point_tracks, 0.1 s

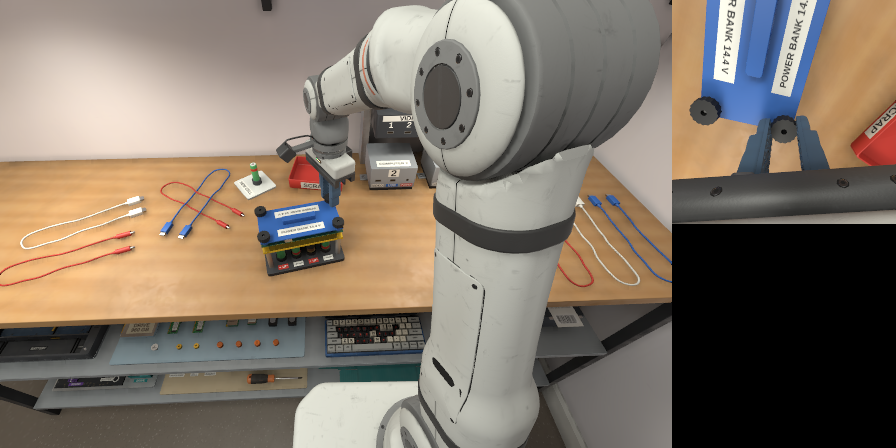R -13 -60 676, 0 67 74, -55 -62 56, 23. Base. Camera 582, 0 -67 -74
0: (328.2, 149.2, 0.587)
1: (334.3, 201.3, 0.664)
2: (323.8, 190.1, 0.688)
base: (0.000, 0.000, 0.000)

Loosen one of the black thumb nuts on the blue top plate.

0: (328.4, 149.6, 0.587)
1: (337.0, 198.4, 0.671)
2: (321.2, 193.0, 0.682)
